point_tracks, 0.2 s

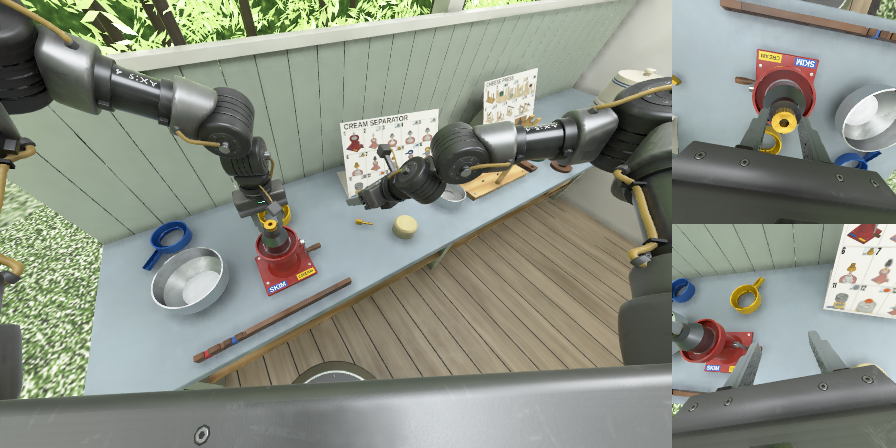R 68 -80 623, -46 2 89, 76 -51 41, 66. L -174 0 594, 0 62 78, -91 32 -25, 42. Base. Camera 1448, 0 -62 -78
0: (388.8, 187.3, 0.517)
1: (348.2, 201.6, 0.606)
2: (370.3, 187.4, 0.641)
10: (257.0, 189.5, 0.500)
11: (257.6, 226.7, 0.586)
12: (280.6, 219.3, 0.602)
base: (0.000, 0.000, 0.000)

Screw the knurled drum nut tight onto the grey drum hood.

0: (388.7, 187.3, 0.517)
1: (348.1, 201.6, 0.606)
2: (370.2, 187.4, 0.641)
10: (257.0, 189.3, 0.499)
11: (259.9, 230.0, 0.579)
12: (278.2, 216.0, 0.608)
